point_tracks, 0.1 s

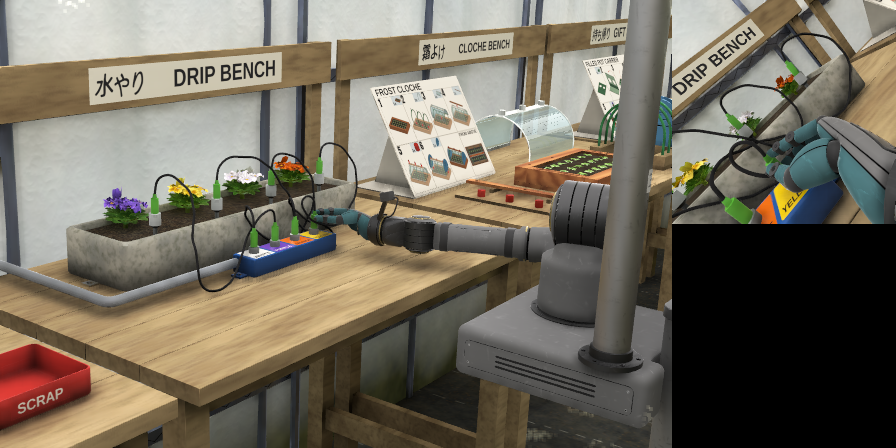R -35 -10 1978, -99 3 -12, -13 -21 97, 5, tips 16 32 103, 25 48 107, 3 52 106. Base. Camera 580, 3 -96 -26
0: (375.9, 216.8, 1.993)
1: (318.4, 219.5, 1.966)
2: (317.0, 217.0, 1.990)
3: (0.016, 0.032, 0.103)
4: (0.025, 0.048, 0.107)
5: (0.003, 0.052, 0.106)
base: (0.000, 0.000, 0.000)

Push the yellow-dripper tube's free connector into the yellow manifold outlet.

0: (374.5, 222.6, 1.992)
1: (316.9, 226.0, 1.967)
2: (315.8, 224.0, 1.987)
3: (0.017, 0.058, 0.090)
4: (0.016, 0.029, 0.098)
5: (0.004, 0.034, 0.097)
